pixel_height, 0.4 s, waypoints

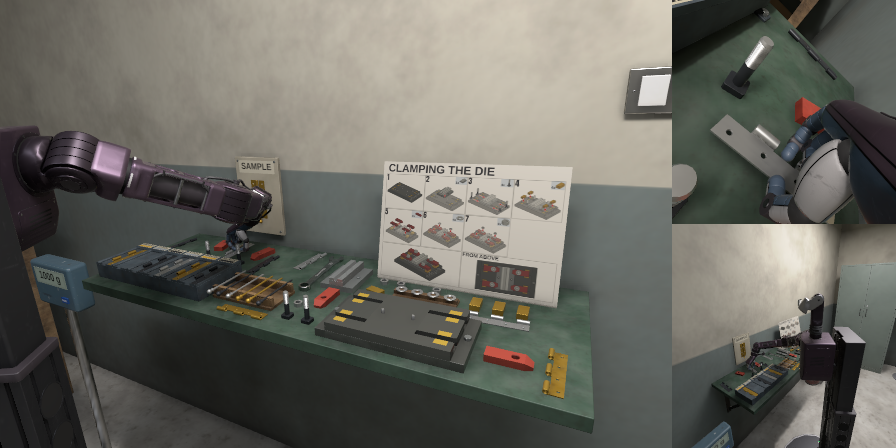R -330 460 1250, 0 100 0, -85 0 53, 9, tips 15 23 91, 15 52 92, 5 38 53, -8 35 47, -18 35 43. Base. Camera 469, -1 29 96, 100 5 0

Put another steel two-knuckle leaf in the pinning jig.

R235236058500500500491t500506497i501494497m500500500r500501499l500500500 B500500500
